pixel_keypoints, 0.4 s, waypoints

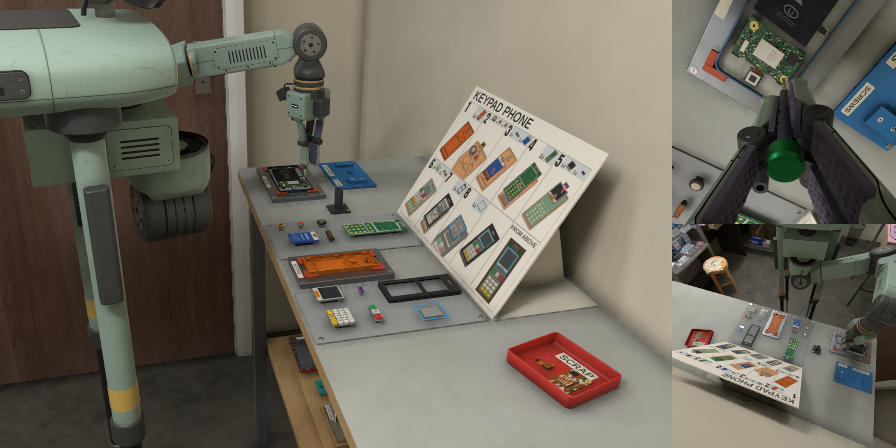R -62 -147 1465, -3 90 43, 64 -31 70, 6. Base. Camera 1420, 3 -91 -42

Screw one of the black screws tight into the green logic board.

R470320500464400506473401493
